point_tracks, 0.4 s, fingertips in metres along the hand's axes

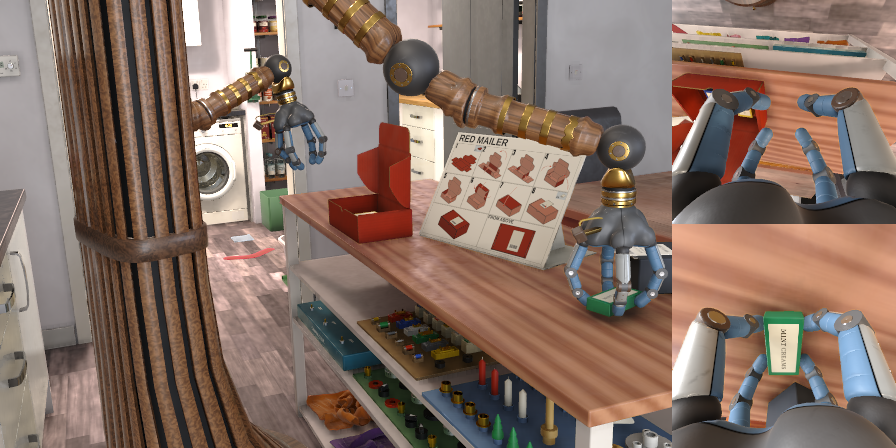R 519 138 1345, 5 97 24, 18 -25 95, 72, tips 0 -47 178, 46 0 178, 1 45 178, -46 -1 178. L -89 -186 2142, 29 94 18, -88 18 44, 60, tips 0 40 179, 40 0 179, 0 -39 179, -39 0 179. Base. Camera 512, -5 -97 -24
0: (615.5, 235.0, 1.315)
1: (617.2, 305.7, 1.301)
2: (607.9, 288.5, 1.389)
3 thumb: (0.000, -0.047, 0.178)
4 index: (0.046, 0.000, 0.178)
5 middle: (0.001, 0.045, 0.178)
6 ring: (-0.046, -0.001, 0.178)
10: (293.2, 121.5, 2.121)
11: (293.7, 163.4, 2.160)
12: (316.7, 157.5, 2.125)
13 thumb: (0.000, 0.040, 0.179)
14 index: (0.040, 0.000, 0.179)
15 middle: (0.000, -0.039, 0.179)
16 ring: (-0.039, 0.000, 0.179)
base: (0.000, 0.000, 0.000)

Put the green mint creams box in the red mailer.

0: (601.3, 214.5, 1.325)
1: (602.0, 283.1, 1.318)
2: (595.6, 270.0, 1.391)
3 thumb: (0.000, -0.041, 0.176)
4 index: (0.036, -0.004, 0.175)
5 middle: (-0.003, 0.036, 0.175)
6 ring: (-0.037, 0.001, 0.175)
10: (293.0, 121.6, 2.121)
11: (293.6, 163.4, 2.160)
12: (316.6, 157.4, 2.125)
13 thumb: (0.000, 0.039, 0.179)
14 index: (0.039, 0.000, 0.178)
